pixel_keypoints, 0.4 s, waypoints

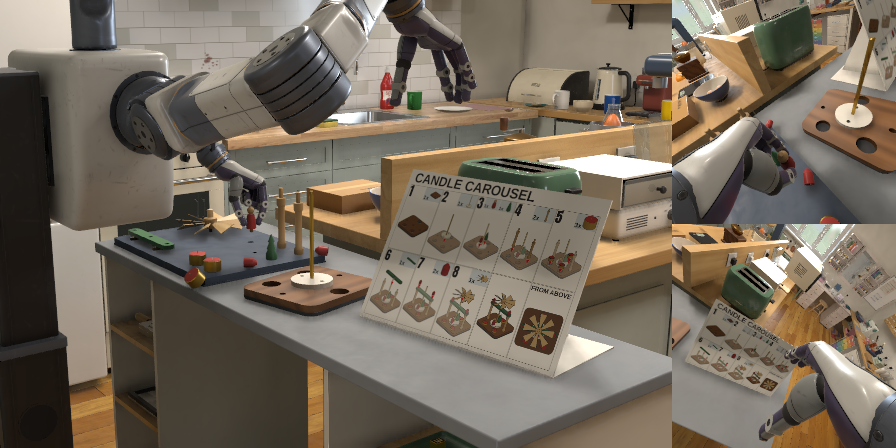R 136 -195 1387, 0 97 23, 80 -14 59, 96, tips 15 -12 123, 21 106 124, 4 106 125, -13 107 122, -28 104 102. L -185 -10 1987, 10 99 -10, -95 6 -30, 8, tips 15 -30 124, 15 -61 125, 6 -45 63, -10 -42 56, -22 -42 51. Base. Camera 563, 0 -97 -23

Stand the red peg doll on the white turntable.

R589189500 L436432461437516461446514460t501488496i501512496m500500500r500500500l501502501 B500500500
